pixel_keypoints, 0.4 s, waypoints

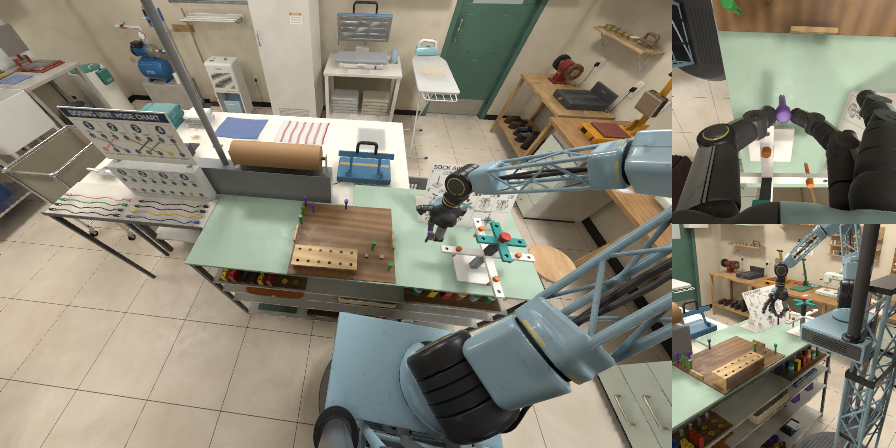R 380 30 899, 0 57 82, 12 -82 56, 15, tips 0 -21 175, 30 98 175, 0 17 177, -30 95 176. Base. Camera 1847, 0 -59 -81

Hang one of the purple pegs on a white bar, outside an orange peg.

R632488446617519457617513448t500508497i500497501m500486495r500499500 B500500500
